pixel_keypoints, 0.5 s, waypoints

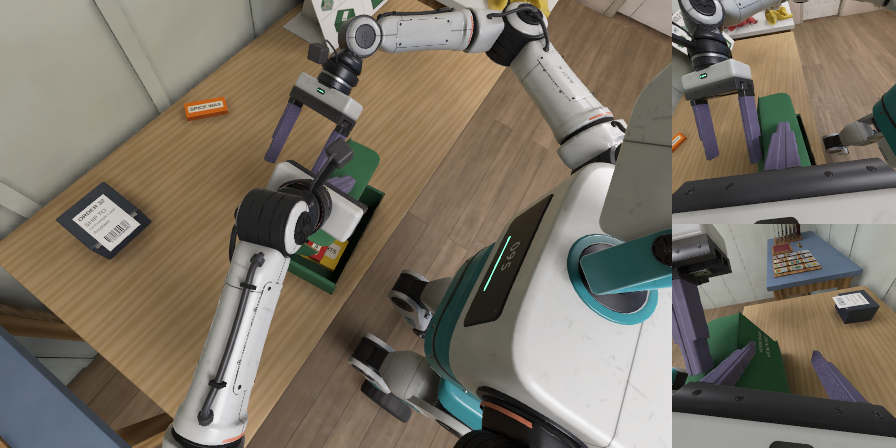R -88 -103 622, -49 83 27, -70 -56 45, 104. L 19 -70 572, 32 -26 91, 83 54 -14, 0. Base. Camera 743, 9 -39 -92

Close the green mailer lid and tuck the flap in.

R489374587472473539449433605 L507501571532481557523472557 B500500500
